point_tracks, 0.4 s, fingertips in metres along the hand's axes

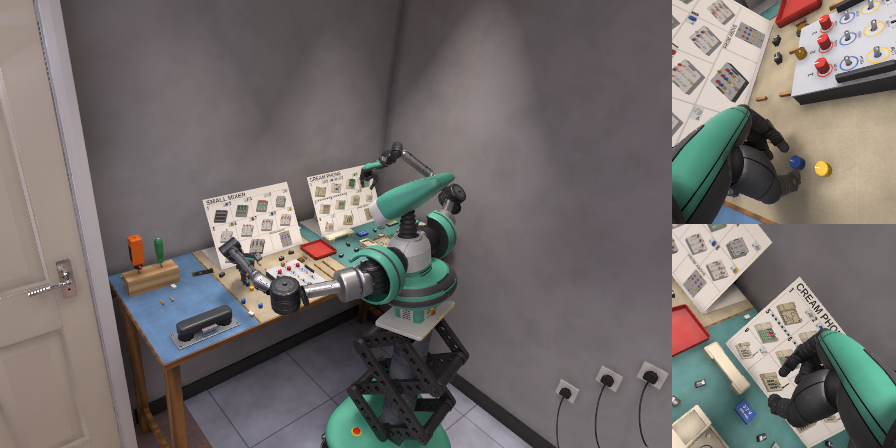R 145 -176 2082, -11 88 45, -88 -30 38, 13, tips 15 28 124, 15 67 126, 7 44 74, -10 40 66, -21 39 59. L -353 218 1789, -9 89 45, -28 41 -87, 15, tips 15 -26 124, 15 -68 125, 6 -44 74, -10 -40 66, -21 -39 59. Base. Camera 1065, 8 -89 -45
0: (370.2, 160.3, 2.028)
1: (369.7, 185.9, 2.076)
2: (363.3, 184.0, 2.088)
3 thumb: (0.015, 0.028, 0.124)
4 index: (0.015, 0.067, 0.126)
5 middle: (0.007, 0.044, 0.074)
6 ring: (-0.010, 0.040, 0.066)
7 little: (-0.021, 0.039, 0.059)
10: (246.0, 251.8, 1.735)
11: (244.1, 280.1, 1.774)
12: (248.1, 275.6, 1.804)
13 thumb: (0.015, -0.026, 0.124)
14 index: (0.015, -0.068, 0.125)
15 middle: (0.006, -0.044, 0.074)
16 ring: (-0.010, -0.040, 0.066)
17 little: (-0.021, -0.039, 0.059)
base: (0.000, 0.000, 0.000)

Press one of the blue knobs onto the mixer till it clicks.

0: (370.2, 160.3, 2.027)
1: (369.7, 185.9, 2.076)
2: (363.3, 184.0, 2.088)
5 middle: (0.006, 0.043, 0.074)
10: (246.0, 254.8, 1.741)
11: (244.2, 282.9, 1.780)
12: (248.1, 278.3, 1.810)
15 middle: (0.006, -0.043, 0.074)
